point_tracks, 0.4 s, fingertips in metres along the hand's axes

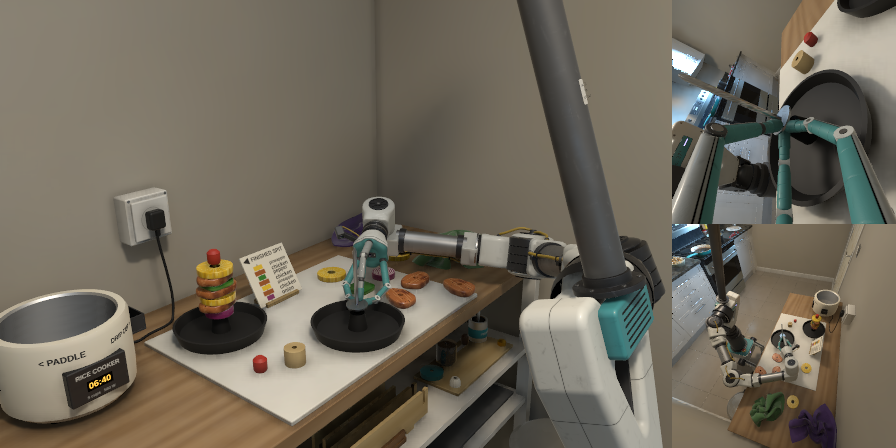R 49 154 1211, -18 60 -78, 10 80 59, 0, tips 0 -8 198, 4 3 199, -4 3 199. Base. Camera 1411, -4 -95 -31
0: (367.7, 261.0, 1.304)
1: (358.9, 295.8, 1.205)
2: (359.6, 303.0, 1.216)
3 thumb: (0.000, -0.008, 0.198)
4 index: (0.004, 0.003, 0.199)
5 middle: (-0.004, 0.003, 0.199)
base: (0.000, 0.000, 0.000)

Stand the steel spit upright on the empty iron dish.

0: (367.3, 261.6, 1.304)
1: (358.5, 296.2, 1.204)
2: (359.4, 304.8, 1.219)
3 thumb: (0.000, 0.004, 0.194)
4 index: (-0.010, -0.005, 0.192)
5 middle: (0.010, -0.006, 0.192)
